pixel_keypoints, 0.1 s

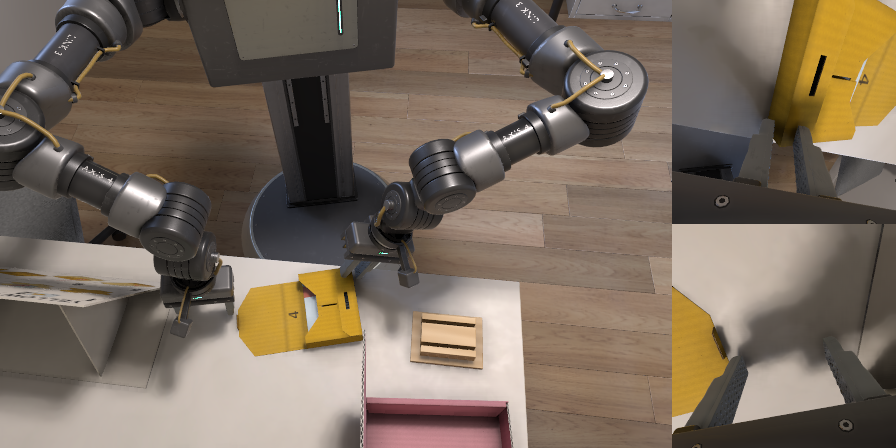R -228 152 950, -6 53 85, -99 8 -12, 70. L 30 83 962, -41 53 74, -90 -11 -42, 19. Base. Camera 905, -5 -51 -86

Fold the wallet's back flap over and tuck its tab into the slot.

R363583511399623510348630511 L547518504508568506524570503 B500500500
